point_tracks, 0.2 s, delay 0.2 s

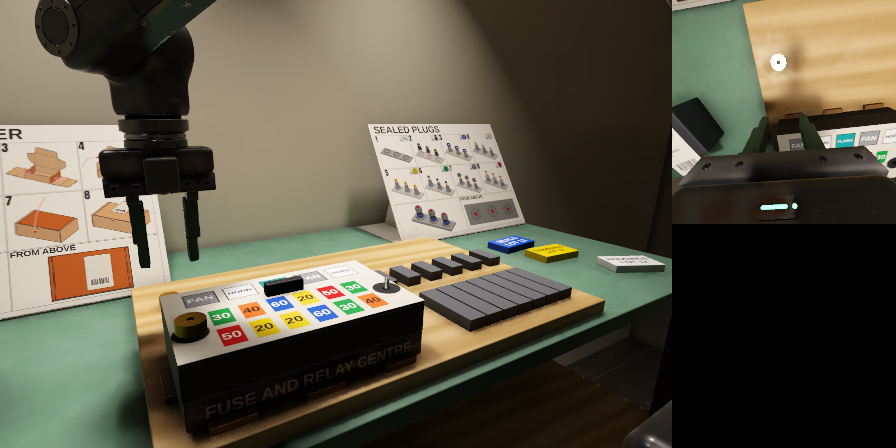R -195 34 467, 1 97 24, 89 -11 43, 42. Camera 270, 0 -97 -25
0: (156.3, 147.7, 0.437)
1: (139.2, 255.6, 0.453)
2: (195.7, 248.0, 0.480)

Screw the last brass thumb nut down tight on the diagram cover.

0: (153.6, 169.6, 0.505)
1: (149.9, 267.0, 0.506)
2: (177.1, 251.7, 0.565)
